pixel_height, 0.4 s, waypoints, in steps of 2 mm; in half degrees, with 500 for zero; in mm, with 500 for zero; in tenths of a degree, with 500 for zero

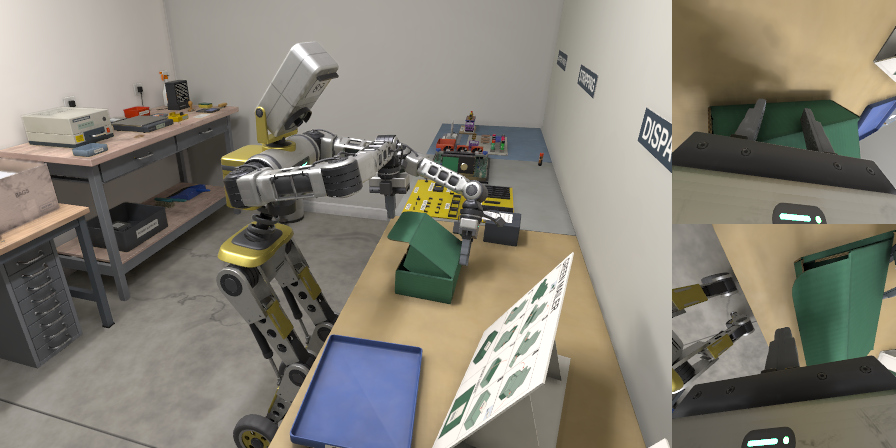R 156 546 1253, 9 100 -3, 92 -9 -38, 0. L 366 667 1173, -19 87 -46, -33 -50 -80, 50. Base. Camera 1538, -1 42 91, 100 2 0

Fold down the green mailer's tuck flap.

R406200520492500481553 L463260436500500500500 B500500500
